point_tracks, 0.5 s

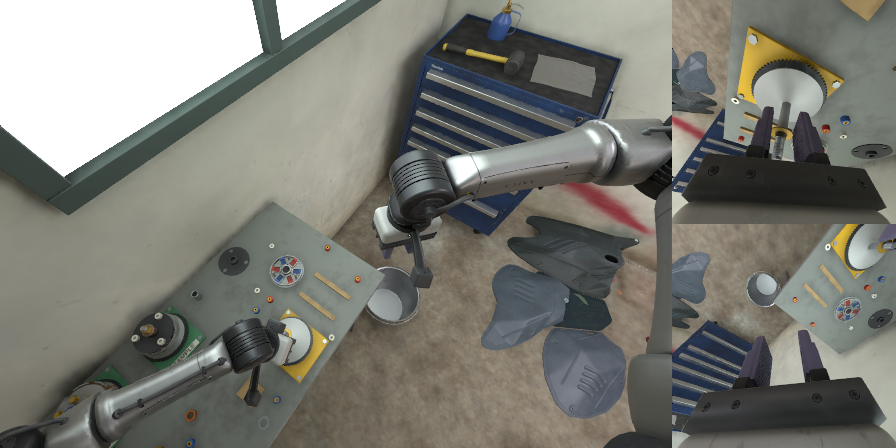R 113 39 534, -1 52 86, -97 21 -13, 35. L -130 284 681, 18 36 92, -92 -27 28, 27. Base. Head -24 59. Camera 824, 0 -52 -85
0: (410.4, 207.6, 0.432)
1: (409.3, 240.5, 0.538)
2: (381.6, 247.0, 0.531)
10: (259.2, 343.3, 0.571)
11: (271.8, 338.3, 0.687)
12: (288.9, 345.9, 0.674)
base: (0.000, 0.000, 0.000)
head: (-0.419, 1.025)

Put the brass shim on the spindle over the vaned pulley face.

0: (410.3, 207.8, 0.432)
1: (409.2, 240.7, 0.538)
2: (381.5, 247.2, 0.531)
10: (260.6, 344.2, 0.581)
11: (273.4, 339.5, 0.697)
12: (289.1, 346.5, 0.685)
